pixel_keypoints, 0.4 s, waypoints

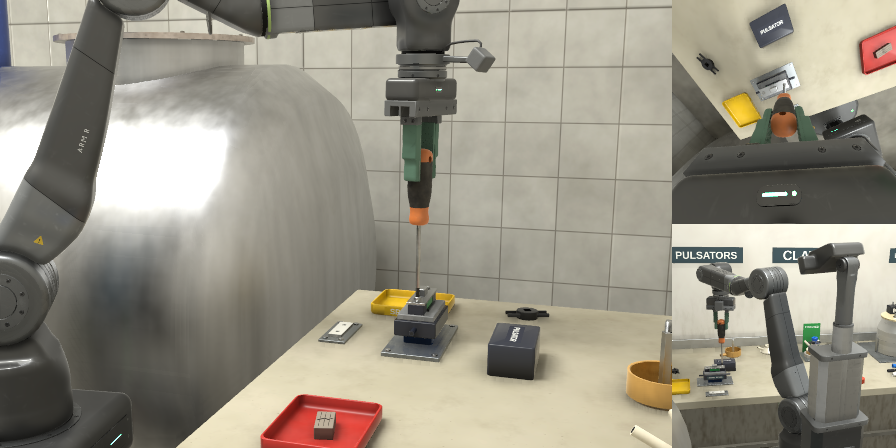R 112 -71 1052, -1 98 18, -58 15 -80, 31. Camera 367, 0 -98 -18

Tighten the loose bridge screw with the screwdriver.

R584286499596423481569423519
